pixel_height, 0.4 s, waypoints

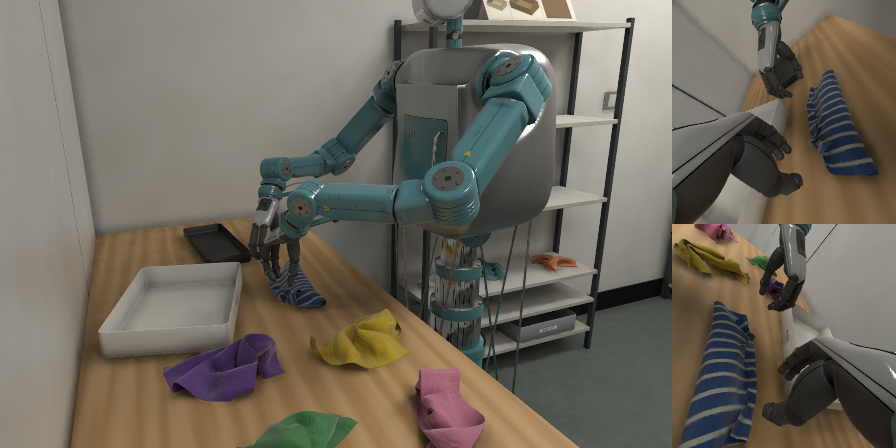R -187 449 1271, 0 100 0, -35 1 -94, 47, tips 15 16 124, 21 78 126, 4 78 125. L -127 441 1080, -1 100 0, 73 0 -68, 32, tips 15 -23 124, 21 -70 125, 4 -71 125. Base. Camera 532, -1 29 96, 100 2 0

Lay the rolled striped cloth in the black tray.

R277249091500541500510t500495500i500505500m500505500 L299273108500494499501t500500500i500499500m500500500 B500500500
